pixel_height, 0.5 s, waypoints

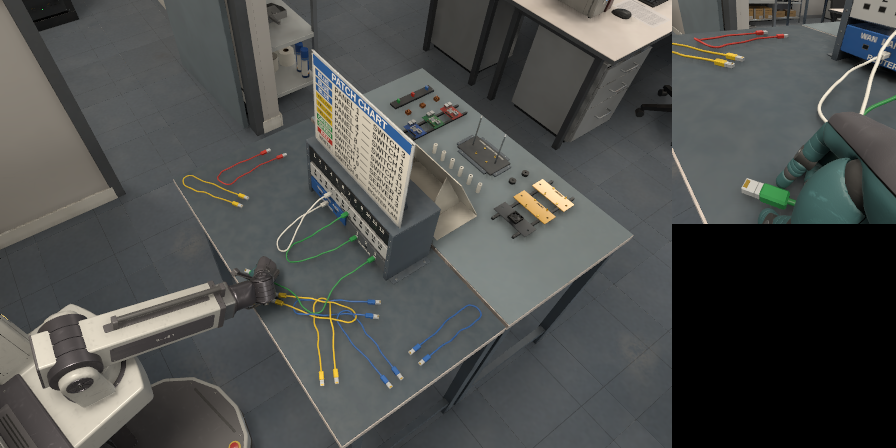R -270 1385 821, -48 85 20, 41 1 91, 8, tips 16 29 122, 15 66 123, 6 37 87, -8 31 78, -18 32 71. Base. Camera 1400, 0 80 59, 100 0 0

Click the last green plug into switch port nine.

R253273013500500500492t499506500i500499500r500500500l500500500 B500500500
